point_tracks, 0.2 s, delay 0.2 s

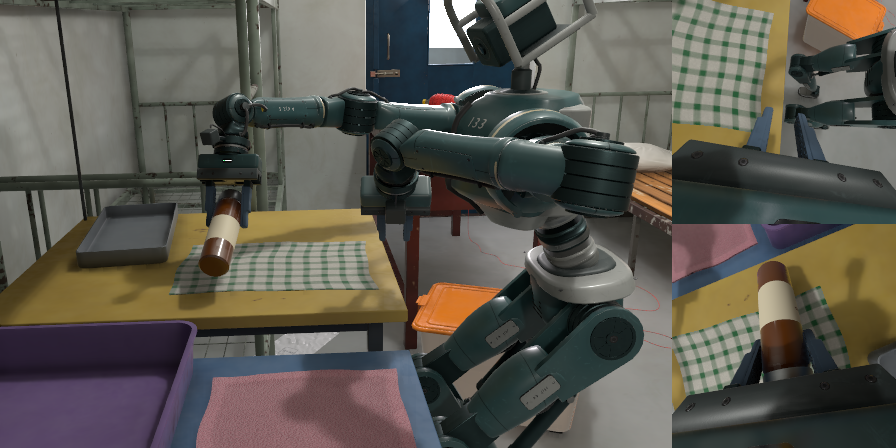R -197 -6 1191, -2 98 -20, -100 -1 7, 51. L 101 15 1133, 5 63 77, 100 1 -7, 30. Base. Camera 444, -2 -96 -29
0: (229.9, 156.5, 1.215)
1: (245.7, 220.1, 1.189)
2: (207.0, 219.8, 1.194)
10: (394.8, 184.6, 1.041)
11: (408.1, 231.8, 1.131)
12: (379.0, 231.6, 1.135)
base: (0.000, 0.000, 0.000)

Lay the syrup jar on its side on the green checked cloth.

0: (230.0, 155.7, 1.215)
1: (242.0, 219.3, 1.188)
2: (210.5, 219.0, 1.192)
10: (395.0, 184.7, 1.040)
11: (408.3, 231.9, 1.131)
12: (379.2, 231.7, 1.135)
base: (0.077, -0.009, 0.090)
